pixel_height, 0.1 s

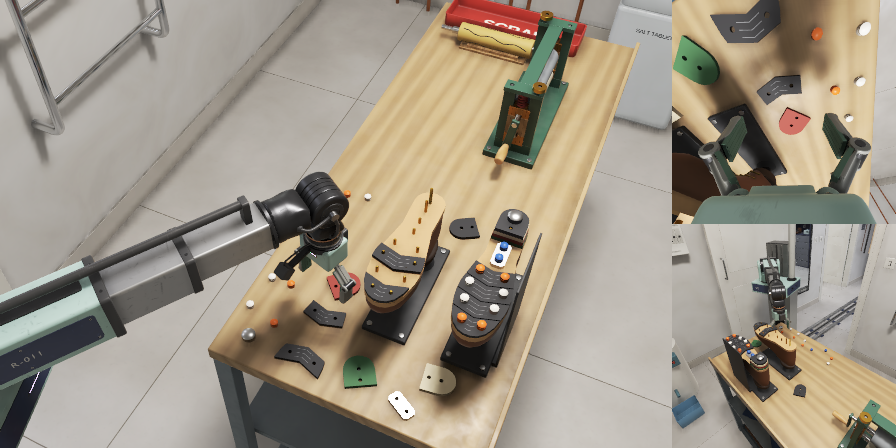R -32 1116 831, 0 100 1, -72 0 69, 94. Base. Camera 1210, -1 75 66, 100 1 0

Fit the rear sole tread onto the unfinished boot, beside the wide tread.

R325297047500468500500 B500500500
